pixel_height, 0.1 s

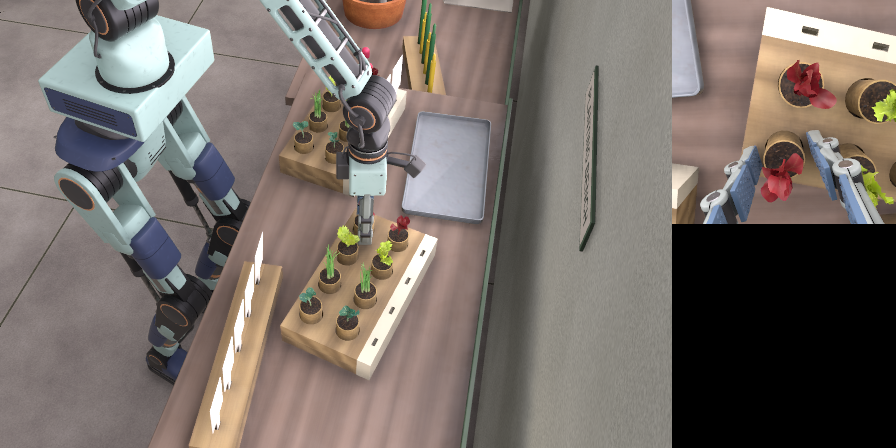R 53 1017 835, 0 100 0, 0 0 -100, 52. Camera 1091, 0 77 63, 100 0 0

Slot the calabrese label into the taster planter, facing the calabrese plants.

R363219078500500500500
